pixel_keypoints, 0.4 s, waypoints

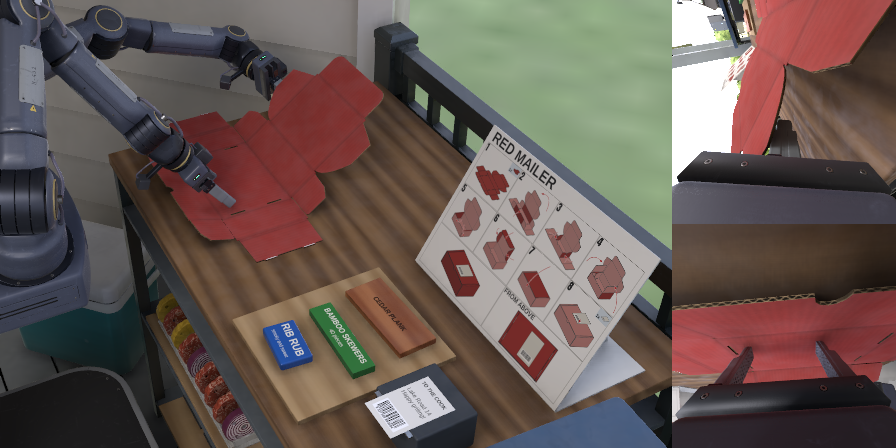R -242 -74 1965, 52 45 72, -47 -55 69, 90. L -92 -279 2148, 68 64 -35, 1 47 88, 0. Base. Camera 2043, 1 -78 -62

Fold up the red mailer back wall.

R348409505395475503374431505 L420266492449316482449302480 B500500500
